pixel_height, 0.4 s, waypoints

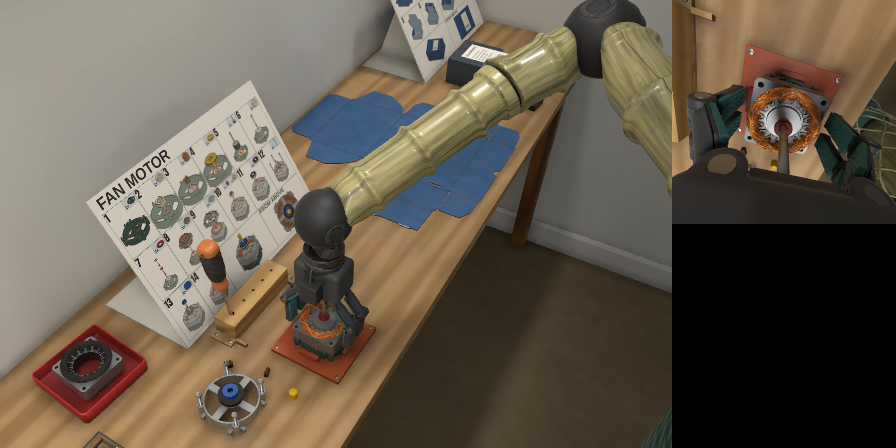R -15 870 706, 0 100 -1, 86 0 -51, 98. Camera 921, 0 68 74, 100 0 0

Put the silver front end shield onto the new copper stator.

R323306089
